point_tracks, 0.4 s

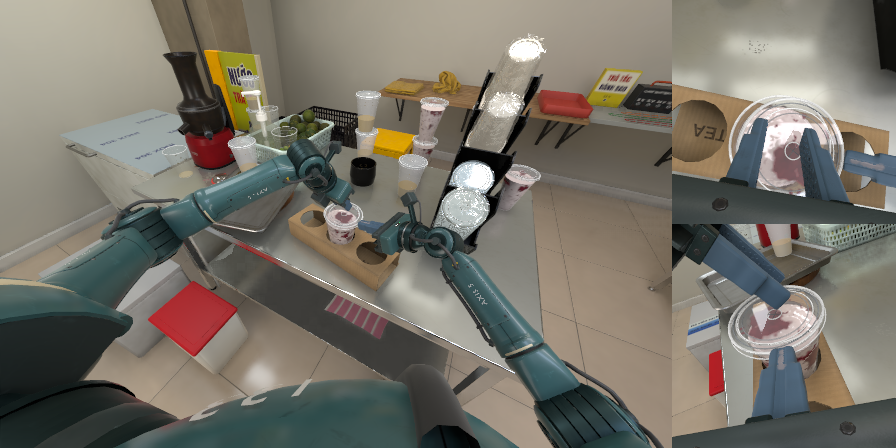R 72 4 627, -68 -17 71, 69 -49 54, 0. L 16 -56 646, 35 32 88, 76 44 -47, 30. Base. Head 18 42. Camera 575, 0 -74 -67
0: (403.3, 233.7, 0.541)
1: (360.2, 226.3, 0.621)
2: (365.0, 222.5, 0.632)
10: (323.2, 180.8, 0.541)
11: (348.2, 205.9, 0.634)
12: (333.8, 198.5, 0.658)
base: (0.000, 0.000, 0.000)
head: (0.315, 0.735)

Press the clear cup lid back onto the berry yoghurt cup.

0: (400.2, 231.8, 0.546)
1: (357.9, 224.6, 0.626)
2: (362.6, 220.9, 0.637)
10: (323.2, 180.9, 0.541)
11: (348.2, 206.0, 0.635)
12: (333.7, 198.6, 0.658)
